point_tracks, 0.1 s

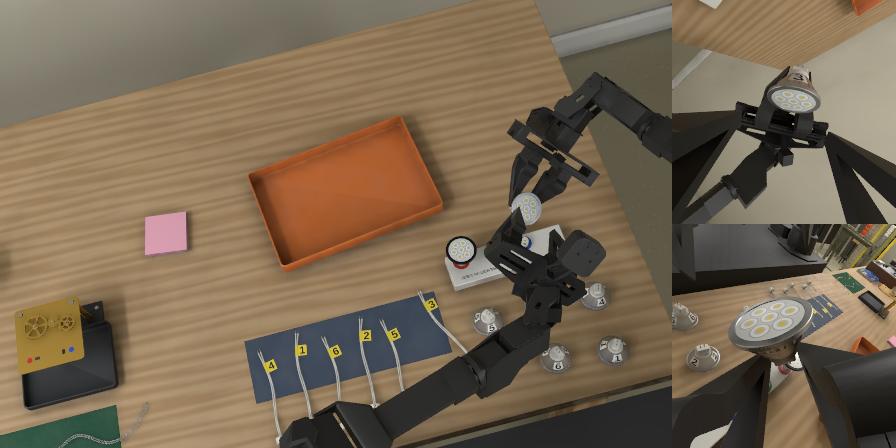R 280 -33 1378, -53 81 24, -84 -46 -29, 21. L 290 0 1308, 17 -70 69, -83 -48 -29, 66. Camera 1427, -13 -43 -90
0: (564.7, 135.9, 1.349)
1: (528.4, 207.7, 1.384)
2: (507.6, 195.1, 1.372)
10: (533.9, 285.2, 1.225)
11: (512.3, 208.8, 1.296)
12: (557.7, 237.4, 1.320)

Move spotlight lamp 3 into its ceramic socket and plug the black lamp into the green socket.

0: (564.7, 135.9, 1.349)
1: (525.8, 206.2, 1.383)
2: (510.2, 196.7, 1.374)
10: (530.7, 278.4, 1.240)
11: (511.0, 202.8, 1.310)
12: (555.4, 232.0, 1.335)
